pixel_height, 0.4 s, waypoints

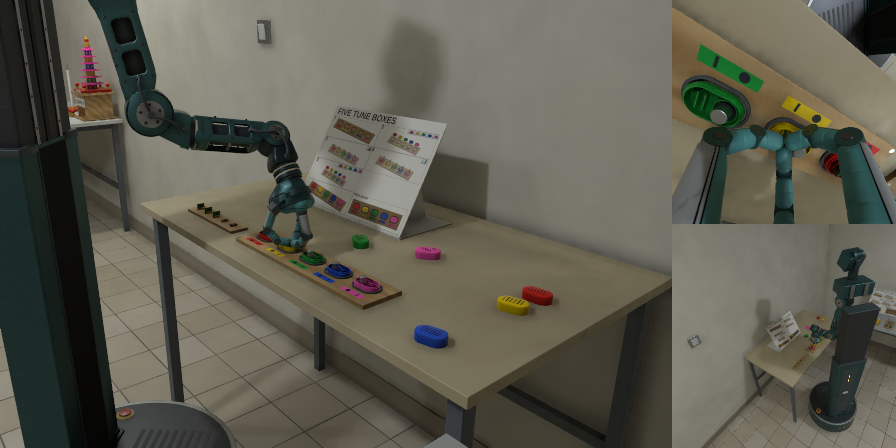R -98 477 1243, -2 100 5, -64 -5 76, 5, tips 0 -11 136, 9 5 136, -9 5 136. Base. Camera 495, 0 32 95, 100 0 0

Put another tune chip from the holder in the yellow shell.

R291244021500500500505t500498500i502501500m498501500 B500500500
